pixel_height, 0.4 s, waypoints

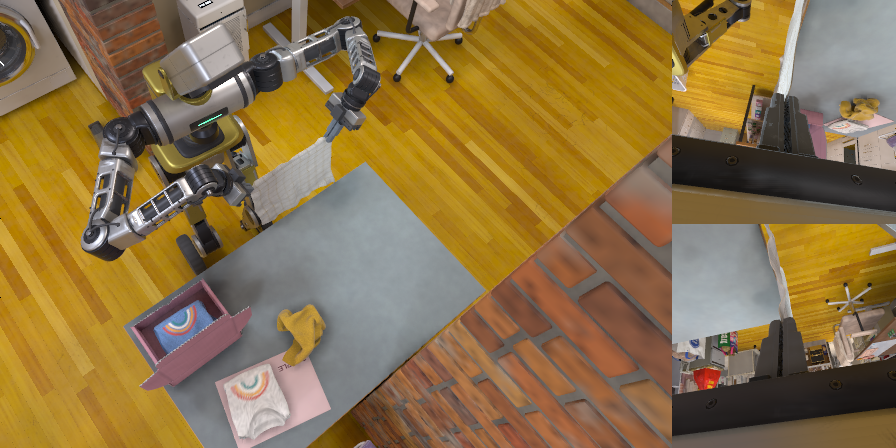R -137 1278 691, 44 82 36, -64 0 77, 1. L 86 1284 876, -43 82 -36, 64 0 -77, 3. Base. Camera 1546, 8 90 42, 100 -8 0

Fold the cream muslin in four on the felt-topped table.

R253196259500500500499 L333144253500500500503 B500500500
